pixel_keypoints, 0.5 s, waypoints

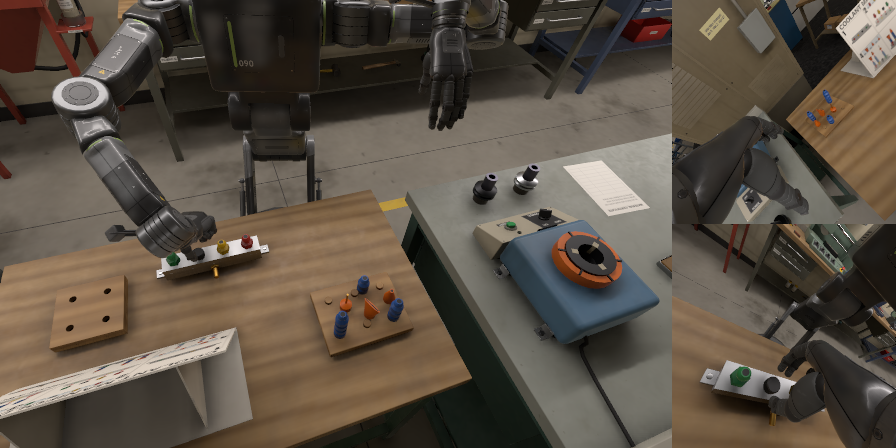R -327 54 855, -5 62 78, -6 -78 62, 38, tips 15 20 125, 23 74 125, 6 73 125, -10 40 66, -22 39 59. L 187 -239 738, -6 62 78, -7 -79 62, 96, tips 15 12 123, 21 -106 124, 4 -106 125, -13 -107 122, -28 -104 102. Base. Camera 1640, 6 -62 -78

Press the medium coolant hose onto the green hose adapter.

R346481497372538511348524484t501500500i500500500m500500500r500500500l500500499 L608233500585297500598348500 B500500500
